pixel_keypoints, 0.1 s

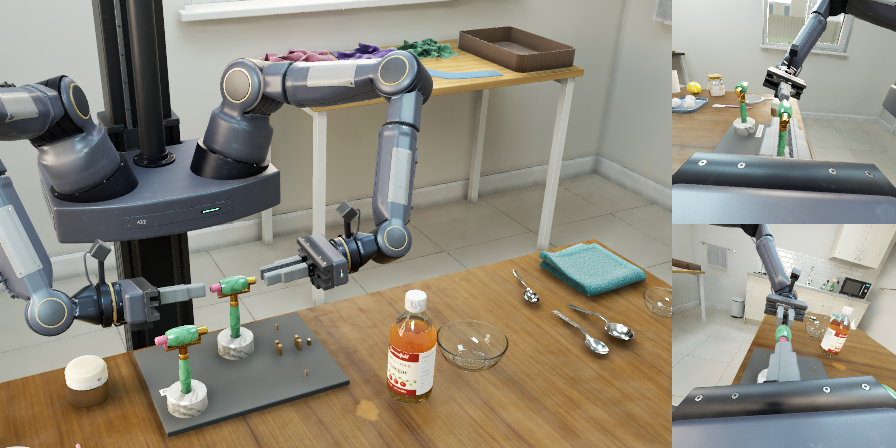R -222 106 1241, 90 -11 41, 43 11 -90, 0. L -111 85 1288, -91 24 -35, -42 -41 81, 12. Base. Camera 794, 2 -89 -45

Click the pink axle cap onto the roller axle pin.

R274583480345585503357594476 L504514490435548509448572491 B500500500
